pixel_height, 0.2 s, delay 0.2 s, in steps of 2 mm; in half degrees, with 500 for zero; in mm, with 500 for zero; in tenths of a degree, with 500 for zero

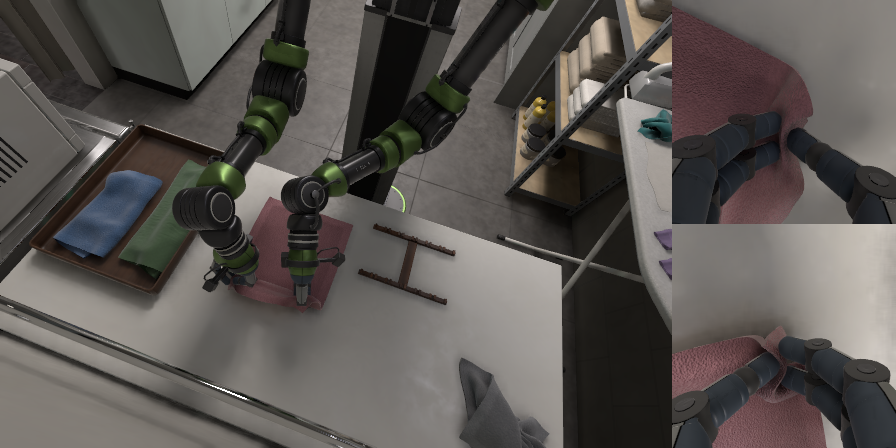R -166 712 248, -24 97 -3, -88 -20 43, 0, tips 0 -12 145, 12 5 147, -12 3 146. L -10 715 212, 1 94 -34, 2 -34 -94, 2, tips 0 10 146, 12 -10 147, -12 -8 147. Base. Camera 1628, 8 87 48, 100 -9 0

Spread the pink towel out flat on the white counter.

R230278458501499502500t500516493i500488494m500490495 L301297456500499500498t500482492i500514494m500513495 B500500500
